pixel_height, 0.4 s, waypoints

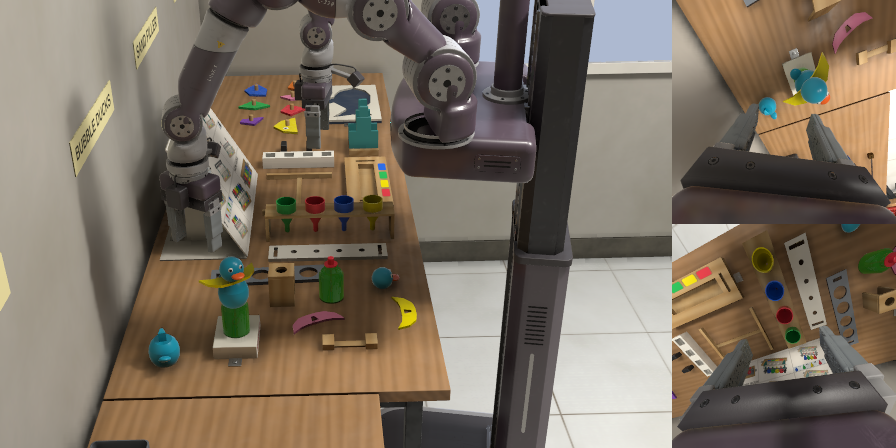R -48 711 1695, 0 100 0, -16 0 -99, 94. L -253 733 1286, 1 100 1, 86 -1 -51, 68. Base. Camera 963, -1 48 88, 100 1 0

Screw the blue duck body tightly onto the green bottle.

R317132252 L159280170500443501500 B500500500
